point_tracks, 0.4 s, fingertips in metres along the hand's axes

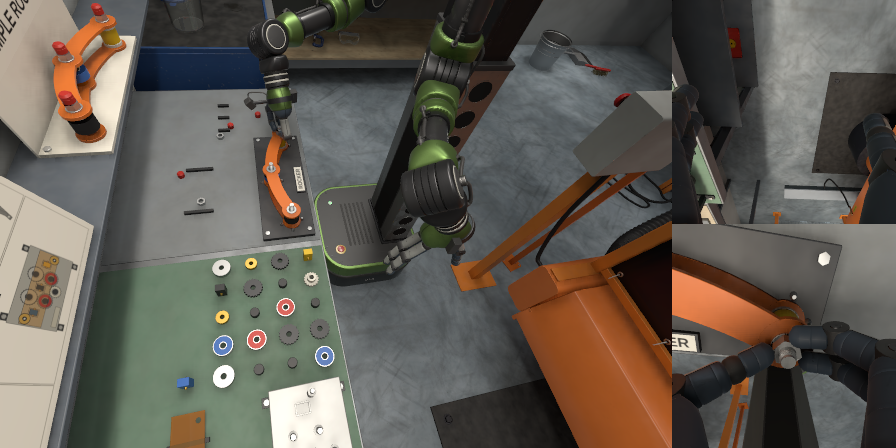R -159 -256 890, -14 48 87, -41 -82 39, 13, tips 0 -16 127, 12 12 130, -12 18 132. L 182 79 654, -13 59 79, 98 -3 19, 126, tips 0 75 145, 12 -74 147, -12 -74 147. Base. Camera 702, 12 -52 -84
0: (278.1, 96.9, 0.786)
1: (280.7, 136.3, 0.883)
2: (276.6, 127.9, 0.896)
3 thumb: (0.000, -0.016, 0.127)
4 index: (0.012, 0.012, 0.130)
5 middle: (-0.012, 0.018, 0.132)
10: (446.5, 227.5, 0.559)
11: (454.8, 259.3, 0.668)
12: (389.2, 263.2, 0.641)
13 thumb: (0.000, 0.075, 0.145)
14 index: (0.012, -0.074, 0.147)
15 middle: (-0.012, -0.074, 0.147)
base: (0.000, 0.000, 0.000)

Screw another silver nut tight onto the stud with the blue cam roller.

0: (273.8, 84.8, 0.763)
1: (278.5, 128.3, 0.858)
2: (270.5, 117.0, 0.875)
3 thumb: (0.000, -0.022, 0.128)
4 index: (0.012, 0.021, 0.130)
5 middle: (-0.012, 0.023, 0.131)
10: (446.9, 227.3, 0.559)
11: (455.1, 259.2, 0.668)
12: (389.6, 263.0, 0.641)
